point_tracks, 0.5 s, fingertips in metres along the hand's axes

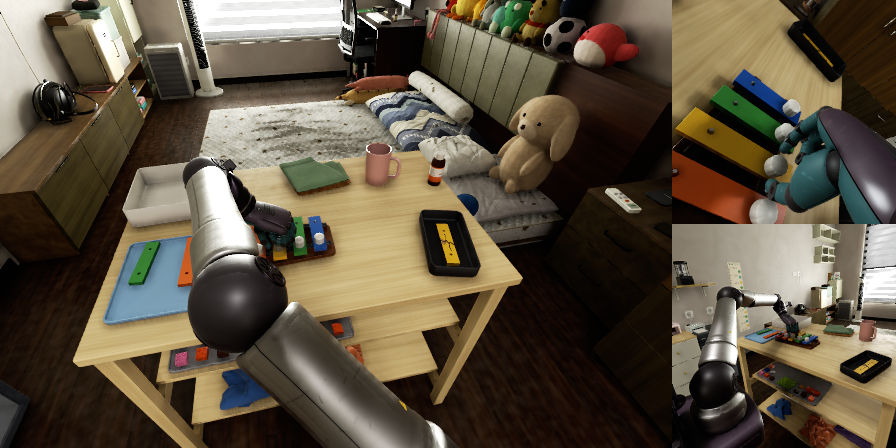R -136 45 775, 0 75 66, 99 -11 12, 20, tips 15 22 124, 15 72 126, 7 43 74, -10 40 64, -21 39 58. Camera 612, 0 -75 -67
0: (271.2, 202.1, 0.695)
1: (269.1, 243.1, 0.772)
2: (286.3, 241.1, 0.777)
3 thumb: (0.015, 0.022, 0.124)
4 index: (0.015, 0.072, 0.126)
5 middle: (0.007, 0.043, 0.074)
6 ring: (-0.010, 0.040, 0.064)
7 little: (-0.021, 0.039, 0.058)

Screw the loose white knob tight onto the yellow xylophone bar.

0: (269.9, 175.5, 0.629)
1: (263.2, 223.7, 0.705)
2: (291.1, 220.7, 0.712)
3 thumb: (0.015, 0.009, 0.124)
4 index: (0.015, 0.085, 0.126)
6 ring: (-0.010, 0.040, 0.066)
7 little: (-0.021, 0.039, 0.059)
